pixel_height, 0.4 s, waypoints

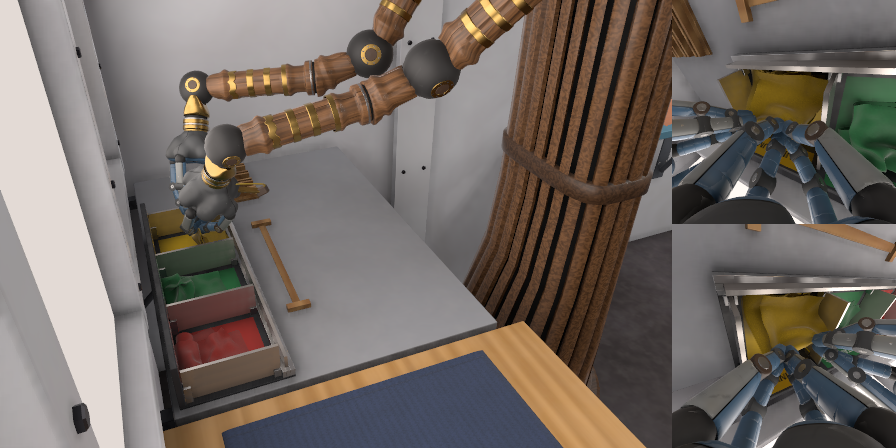R -352 697 1166, -5 85 -53, -34 -51 -79, 0, tips 0 -7 182, 8 4 183, -3 12 181, -15 5 181. L -321 697 1090, -38 85 36, 78 50 -38, 0, tips 0 8 179, 12 0 182, -1 -6 182, -15 -5 179. Base. Camera 794, -1 54 84, 100 2 0

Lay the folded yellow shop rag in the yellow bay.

R188207097t500514493i481496490m503482489r520496490 L194224097500500501500t500491494i481500488m501516491r515504492 B500500500
